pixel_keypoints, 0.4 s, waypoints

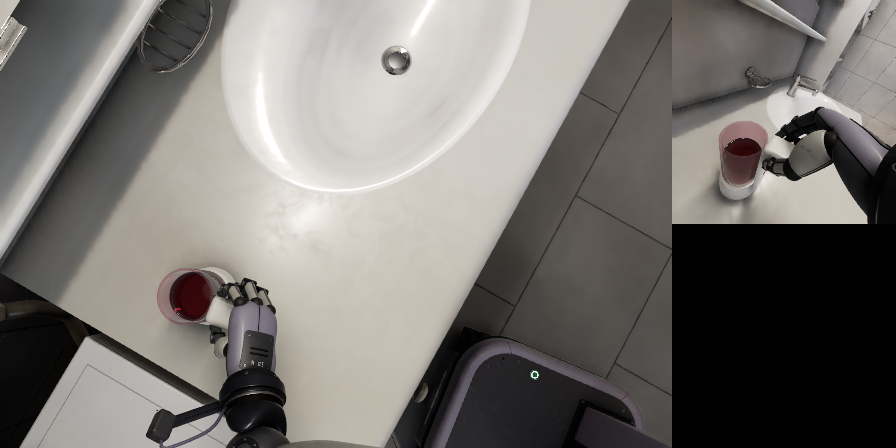R -129 97 760, -45 -17 88, 32 -95 -2, 28, tips 12 15 105, 17 57 105, 3 56 105, -11 54 103. Camera 919, 1 -9 -100

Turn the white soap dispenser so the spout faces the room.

R431703504390659504403621504t501530490i500483495m501490497r500495498
